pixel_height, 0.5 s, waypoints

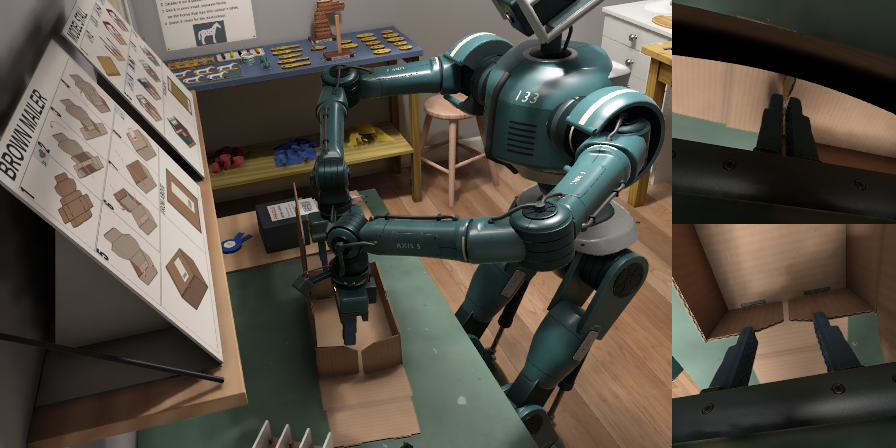R -59 799 1157, 0 100 0, -99 0 -17, 55. L -44 784 903, -8 100 -2, -14 1 99, 5. Base. Camera 884, -4 52 85, 100 9 0

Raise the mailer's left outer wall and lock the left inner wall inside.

R339268067501500500501 L362385083501501494495 B500500500
